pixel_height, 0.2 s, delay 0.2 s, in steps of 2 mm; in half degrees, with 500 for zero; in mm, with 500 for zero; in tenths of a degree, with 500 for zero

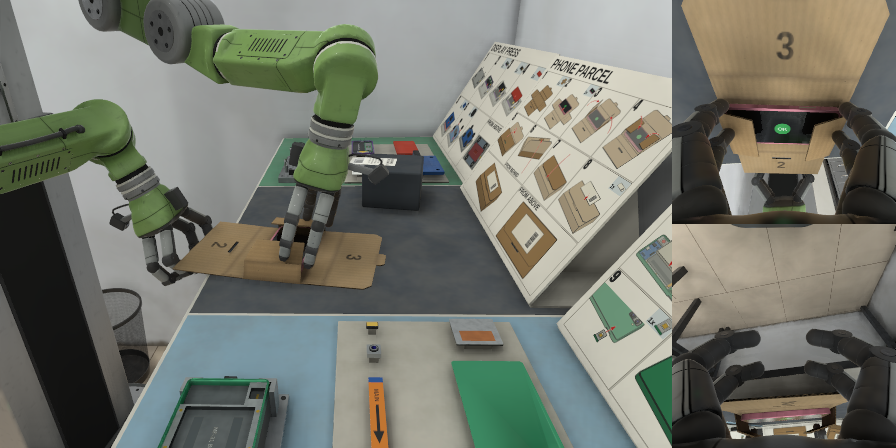R -239 379 648, 42 91 -2, 16 -5 99, 42, tips 19 -29 131, 18 29 131, -18 29 131, -18 -29 131. L -47 303 612, -23 97 4, -18 0 -98, 117, tips 18 66 147, 18 -66 147, -18 -66 147, -18 66 147. Base. Camera 1160, -1 42 91, 100 2 0

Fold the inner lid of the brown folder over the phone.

R204234421509496498501t500500499i500500500m500500501r500500500 L308234428501500505499t500500500i500500500m500501501r500500501
